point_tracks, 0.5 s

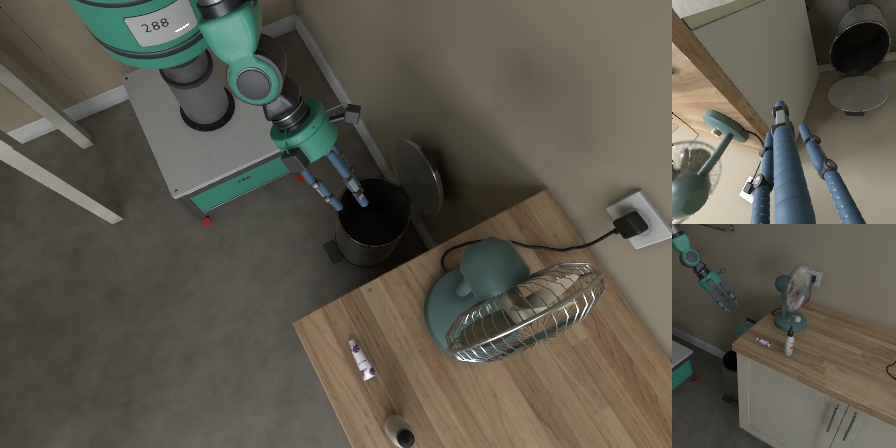R 29 -56 821, 49 58 65, -60 -31 74, 50. Camera 1676, 1 -29 -96
0: (317.8, 151.1, 0.743)
1: (361.6, 199.0, 0.795)
2: (338.9, 189.6, 0.847)

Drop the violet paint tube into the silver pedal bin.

0: (307.9, 189.2, 0.659)
1: (348.4, 248.9, 0.707)
2: (327.8, 231.0, 0.760)
